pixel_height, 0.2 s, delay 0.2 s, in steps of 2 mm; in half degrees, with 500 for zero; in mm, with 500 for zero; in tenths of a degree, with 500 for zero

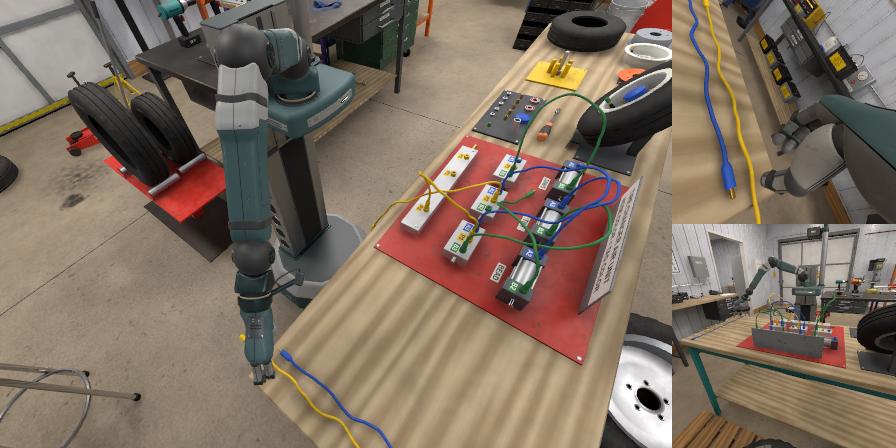R -196 657 168, -9 98 -16, 4 -15 -99, 34, tips 14 18 124, 24 68 125, 6 67 125. Base. Camera 1570, -7 78 62, 100 8 0

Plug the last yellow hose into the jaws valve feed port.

R260346464510460537493t502507500i500500500m500500500 B500500500
